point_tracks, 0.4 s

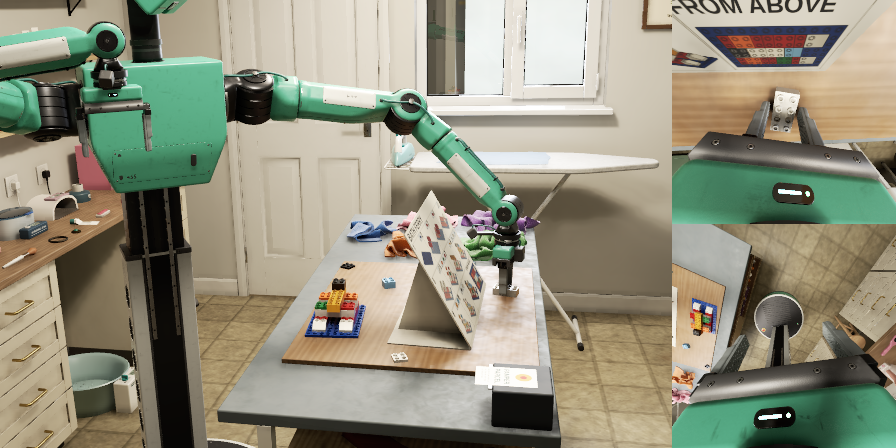R -435 -151 1538, 3 96 27, -92 13 -36, 110. L 450 166 2053, 3 96 27, 43 -26 86, 42. Base. Camera 1604, -3 -96 -27
0: (109.6, 85.8, 1.506)
1: (149.3, 143.7, 1.562)
2: (82.3, 150.0, 1.515)
10: (505.8, 242.3, 2.021)
11: (507.3, 281.7, 2.080)
12: (501.6, 289.4, 2.027)
base: (0.000, 0.000, 0.000)

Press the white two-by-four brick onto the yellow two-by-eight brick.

0: (109.6, 85.9, 1.505)
1: (149.4, 143.7, 1.562)
2: (82.3, 150.1, 1.514)
10: (506.0, 242.6, 2.021)
11: (506.6, 283.3, 2.071)
12: (502.8, 288.4, 2.036)
